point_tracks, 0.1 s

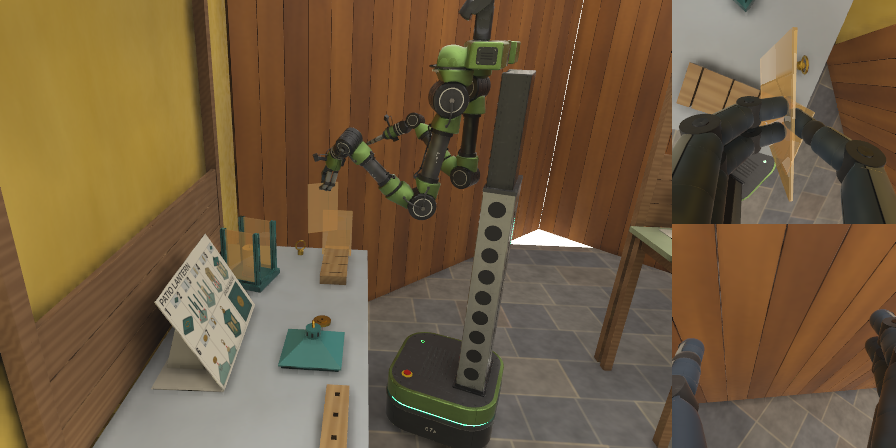R 222 -433 2364, -38 2 93, 81 -48 34, 126, tips 0 -75 146, 12 74 147, -12 74 147. L -47 -140 1806, -34 82 46, -24 -54 80, 0, tips 0 9 145, 12 -5 141, -12 -5 142. Base. Camera 875, 2 -93 -37
0: (391.5, 131.0, 2.253)
1: (368.2, 142.0, 2.339)
2: (391.0, 129.8, 2.389)
3: (0.000, -0.075, 0.146)
4: (0.012, 0.074, 0.147)
5: (-0.012, 0.074, 0.147)
10: (333.3, 158.2, 1.752)
11: (322.1, 184.9, 1.814)
12: (323.3, 187.4, 1.798)
13: (0.000, 0.009, 0.145)
14: (0.012, -0.005, 0.141)
15: (-0.012, -0.005, 0.142)
base: (0.000, 0.000, 0.000)

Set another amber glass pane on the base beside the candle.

0: (391.6, 131.0, 2.253)
1: (368.2, 142.0, 2.339)
2: (391.1, 129.8, 2.389)
10: (318.9, 147.2, 1.741)
11: (306.5, 174.9, 1.795)
12: (308.7, 177.4, 1.781)
13: (0.000, -0.013, 0.134)
14: (0.012, 0.014, 0.129)
15: (-0.012, 0.015, 0.130)
